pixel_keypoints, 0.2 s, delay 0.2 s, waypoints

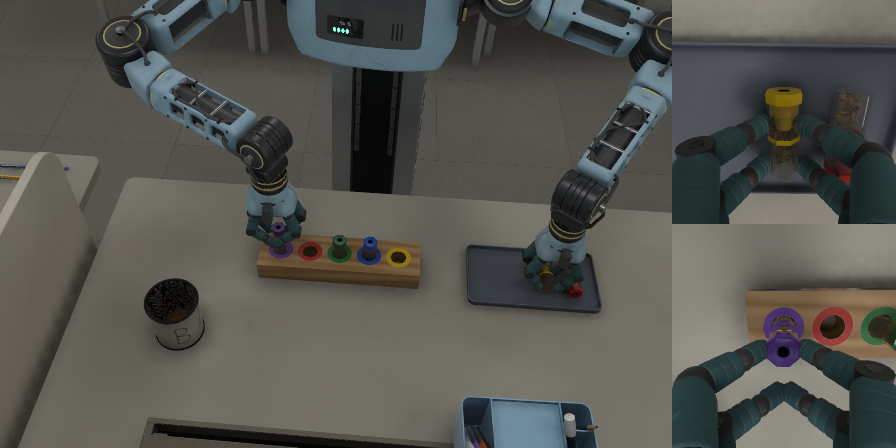R -106 20 1241, 2 65 76, 100 5 -7, 18, tips 18 -17 130, 19 17 130, -19 5 125, -19 -5 125. L 390 99 1277, 0 66 75, 100 7 -5, 17, tips 19 16 130, 19 -17 131, -19 -17 131, -19 16 130. Base. Camera 1052, 0 -66 -75

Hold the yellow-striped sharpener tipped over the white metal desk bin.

R434447499434515499447516500t500532483i500455459m500470474r500530474 L725516501715580501703578500t500467479i500547460m500546461r500453462 B500500500
